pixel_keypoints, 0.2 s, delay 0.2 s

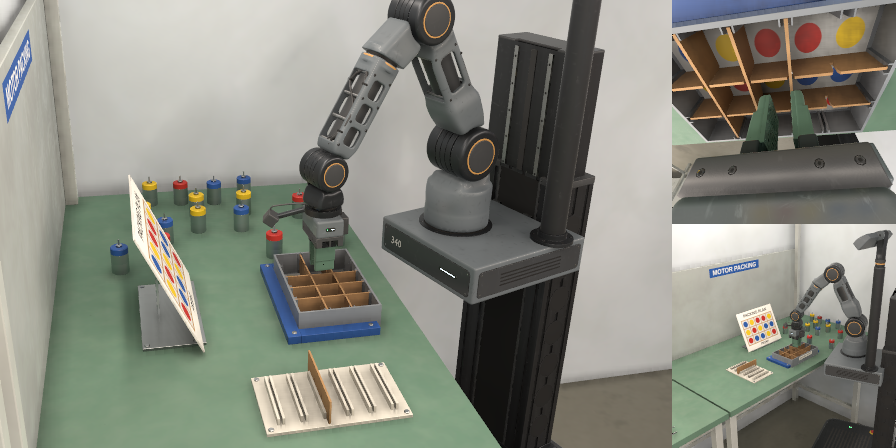R -28 72 1577, -3 92 40, -32 -39 87, 18. Base. Camera 770, 3 -92 -40

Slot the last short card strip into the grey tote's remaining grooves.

R485475457490568459478557457 B500500500
